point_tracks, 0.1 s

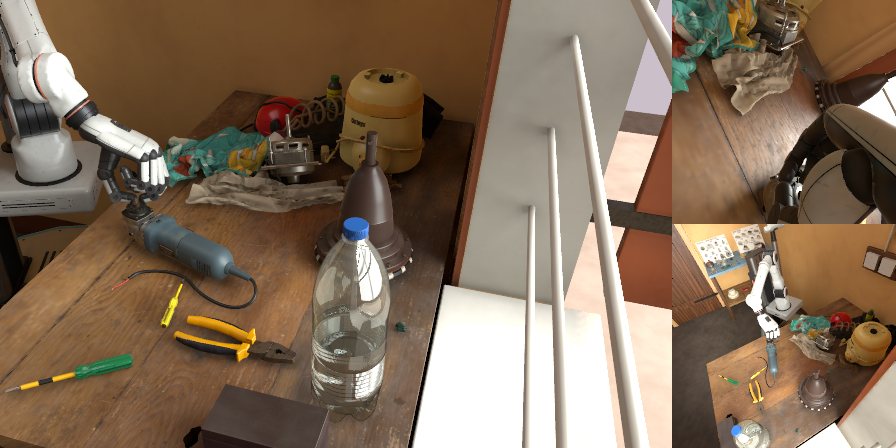R -399 -38 1255, 1 95 31, 98 -6 16, 0, tips 24 55 154, 26 77 156, 9 62 104, -14 57 92, -30 56 83. Base. Camera 1511, 3 -83 -56
0: (131.4, 145.8, 1.217)
1: (132.8, 204.6, 1.253)
2: (143.0, 204.1, 1.256)
3: (0.024, 0.055, 0.154)
4: (0.026, 0.077, 0.156)
5: (0.009, 0.062, 0.104)
6: (-0.014, 0.057, 0.092)
7: (-0.030, 0.056, 0.083)
base: (0.000, 0.000, 0.000)

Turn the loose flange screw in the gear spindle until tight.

0: (134.8, 145.5, 1.218)
1: (132.3, 203.7, 1.255)
2: (142.0, 204.4, 1.254)
3: (0.025, 0.061, 0.152)
4: (0.027, 0.072, 0.154)
5: (0.009, 0.062, 0.099)
6: (-0.014, 0.057, 0.088)
7: (-0.029, 0.057, 0.079)
